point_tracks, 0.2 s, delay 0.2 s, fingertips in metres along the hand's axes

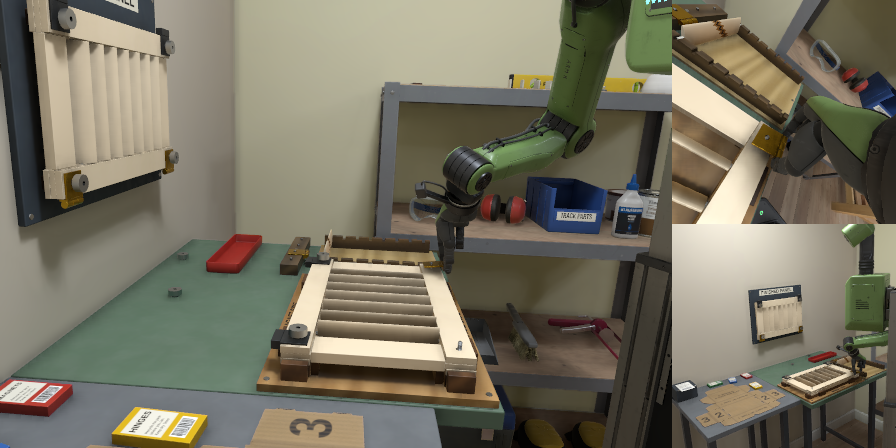R 222 79 1033, 0 98 17, 6 -17 98, 21, tips 16 22 124, 15 71 125, 7 45 63, -10 43 55. Base. Camera 364, 4 -97 -23
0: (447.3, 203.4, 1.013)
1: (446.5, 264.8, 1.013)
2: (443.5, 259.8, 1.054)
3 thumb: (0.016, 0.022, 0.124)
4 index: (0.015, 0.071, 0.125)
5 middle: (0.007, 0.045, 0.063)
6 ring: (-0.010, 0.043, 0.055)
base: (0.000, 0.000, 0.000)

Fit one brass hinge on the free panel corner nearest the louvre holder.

0: (448.1, 205.3, 1.016)
1: (445.7, 265.6, 1.022)
2: (443.7, 262.6, 1.048)
3 thumb: (0.016, 0.039, 0.120)
4 index: (0.017, 0.054, 0.121)
5 middle: (0.006, 0.044, 0.063)
